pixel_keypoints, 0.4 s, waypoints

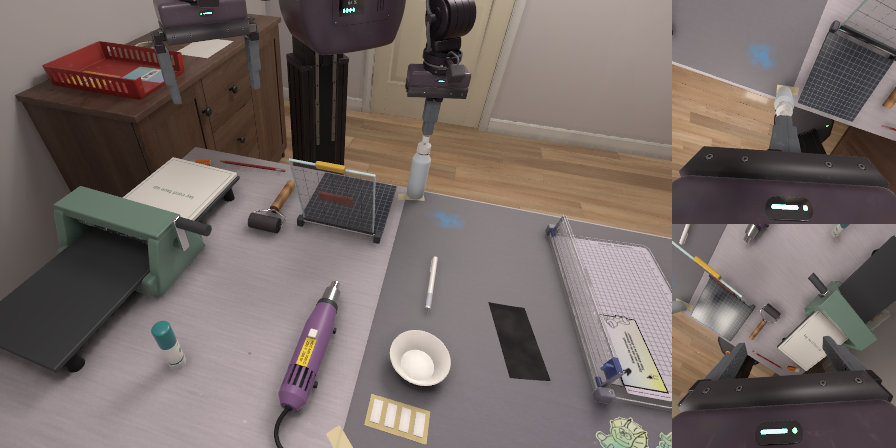R -181 -208 591, -2 74 68, -88 31 -36, 110. L 189 -199 803, -2 74 67, -100 -4 1, 0. Camera 564, 2 -74 -67

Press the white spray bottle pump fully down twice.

R363160501421283500336305500 L603260493
